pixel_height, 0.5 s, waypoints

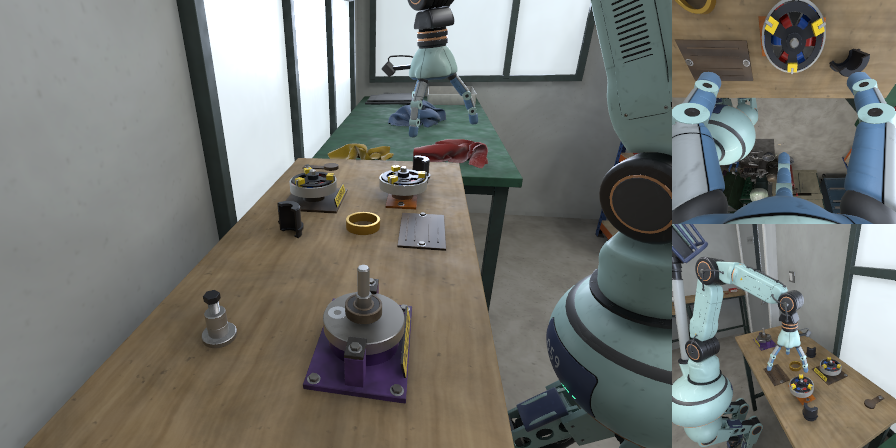R 203 199 892, 8 100 0, 65 -5 76, 142, tips 0 -82 147, 71 41 147, -71 41 146. Base. Camera 388, -1 44 90, 100 3 0

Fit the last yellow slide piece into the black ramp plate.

R435120191500500510500t500501500i500500500m500500500 B500500500
